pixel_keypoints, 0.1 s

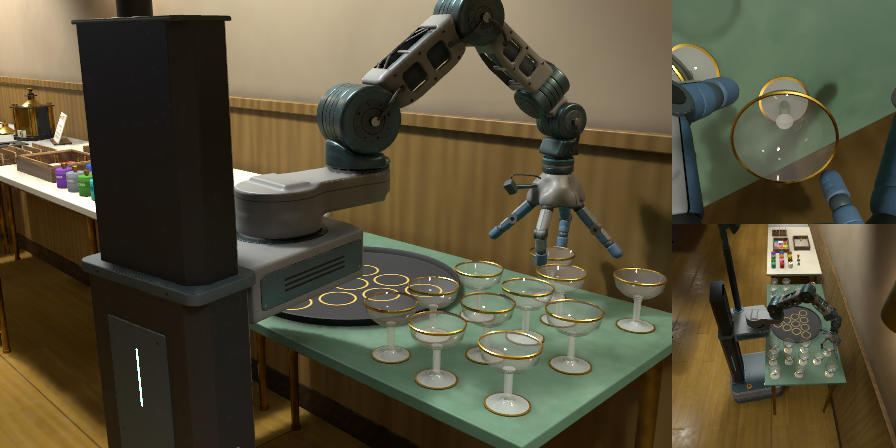R 435 52 1423, 1 97 25, 57 -22 79, 104, tips 0 -61 158, 124 0 138, 0 61 158, -124 0 138. Base. Camera 1227, -2 -97 -26

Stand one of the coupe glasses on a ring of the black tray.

R717452500703551500723528500t500500500i500500500m500500500r500500500 B500500500
